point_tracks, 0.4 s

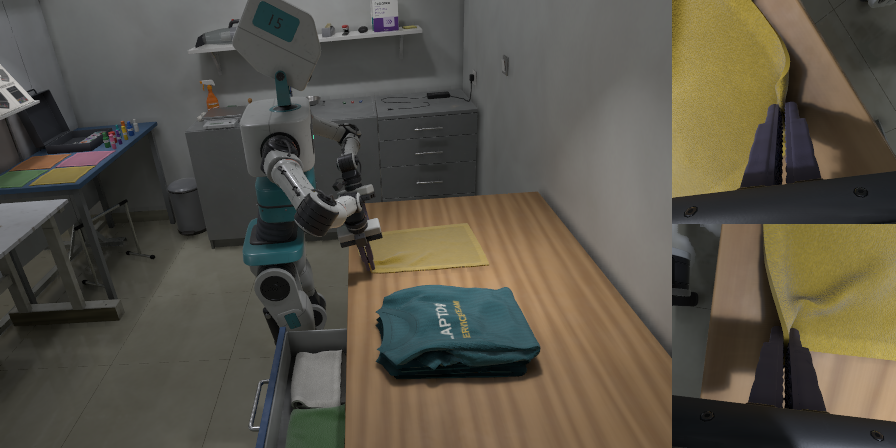R 109 133 1670, 26 75 61, 96 -24 -12, 3. L 109 32 1873, 27 95 14, -82 15 55, 5. Base. Camera 1697, -9 -89 -44
0: (360.4, 237.0, 1.597)
1: (365.6, 265.4, 1.671)
2: (372.7, 263.7, 1.669)
10: (356.5, 199.9, 1.857)
11: (362.4, 232.5, 1.880)
12: (368.3, 231.5, 1.866)
base: (0.000, 0.000, 0.000)

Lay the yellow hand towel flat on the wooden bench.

0: (357.4, 239.1, 1.587)
1: (362.7, 267.5, 1.661)
2: (369.9, 265.8, 1.659)
10: (355.9, 199.6, 1.858)
11: (362.3, 232.0, 1.881)
12: (367.0, 231.3, 1.870)
